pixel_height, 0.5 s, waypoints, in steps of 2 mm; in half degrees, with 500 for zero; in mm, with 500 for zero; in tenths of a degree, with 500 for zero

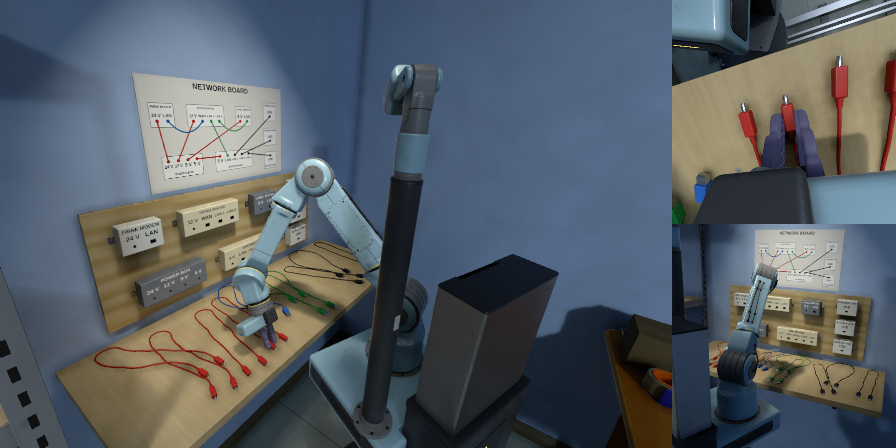R -146 628 690, 34 90 -26, -62 0 -79, 11. Base. Camera 1496, 2 36 93, 100 -6 0

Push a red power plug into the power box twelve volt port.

R261324464500563500489 B500500500
